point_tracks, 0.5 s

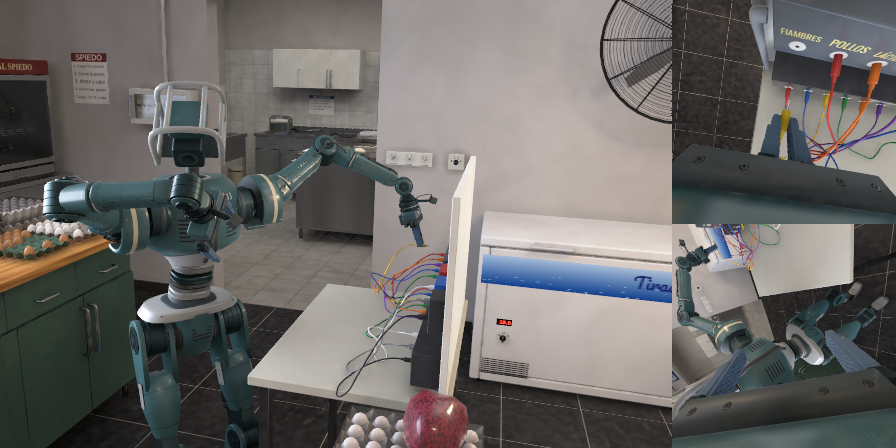R -264 24 1363, 16 42 89, -20 90 -39, 110. L 295 66 2063, 29 95 13, -31 22 -92, 11. Base. Camera 771, 2 -97 -24
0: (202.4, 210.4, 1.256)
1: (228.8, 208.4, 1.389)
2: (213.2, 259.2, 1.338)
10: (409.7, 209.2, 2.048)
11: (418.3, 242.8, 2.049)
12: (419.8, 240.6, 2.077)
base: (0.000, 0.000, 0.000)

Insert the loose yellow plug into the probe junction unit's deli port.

0: (202.4, 210.5, 1.256)
1: (228.8, 208.5, 1.388)
2: (213.2, 259.3, 1.338)
10: (427.7, 213.5, 2.029)
11: (436.8, 246.9, 2.037)
12: (437.4, 245.4, 2.056)
